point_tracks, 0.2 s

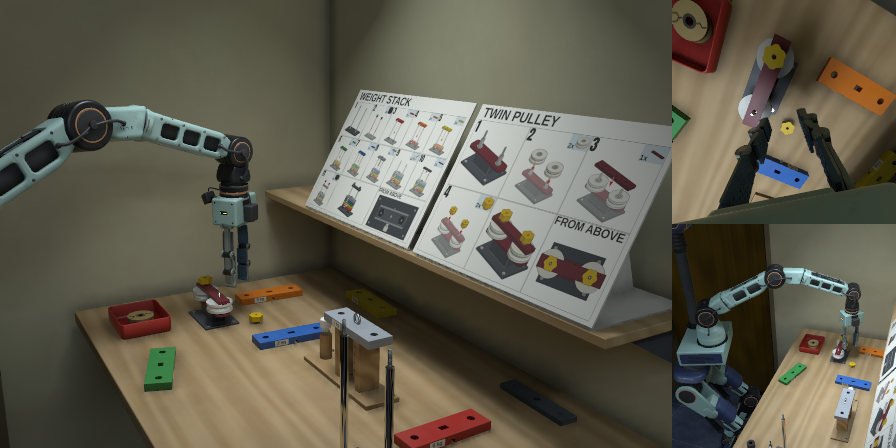R -223 113 1659, 0 97 25, 37 -23 90, 44. Camera 628, 0 -97 -25
0: (234.0, 221.4, 1.629)
1: (228.8, 277.3, 1.630)
2: (242.7, 268.9, 1.688)

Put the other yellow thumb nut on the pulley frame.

0: (246.5, 235.3, 1.621)
1: (247.7, 291.8, 1.620)
2: (249.2, 282.2, 1.682)
